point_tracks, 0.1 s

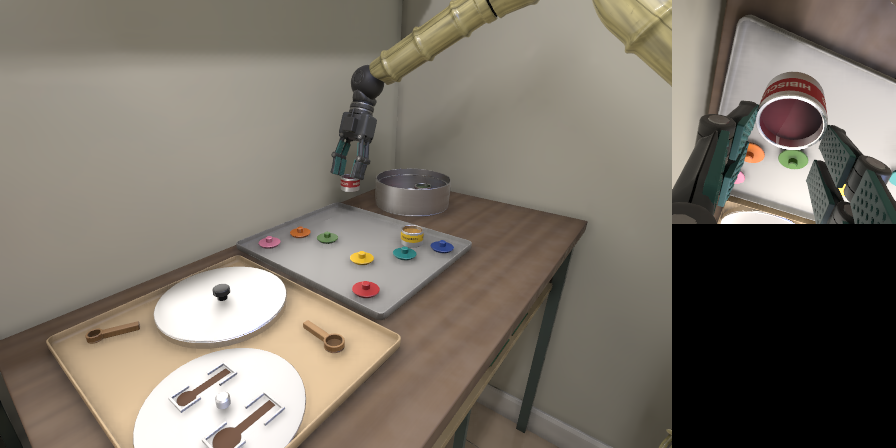R 32 -142 1014, -22 97 9, 81 23 -54, 51. Base. Camera 408, -1 -92 -40
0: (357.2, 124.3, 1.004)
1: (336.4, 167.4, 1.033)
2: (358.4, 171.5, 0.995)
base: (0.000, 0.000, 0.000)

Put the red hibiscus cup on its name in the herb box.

0: (364.7, 118.0, 1.027)
1: (347.4, 161.5, 1.046)
2: (368.2, 163.7, 1.021)
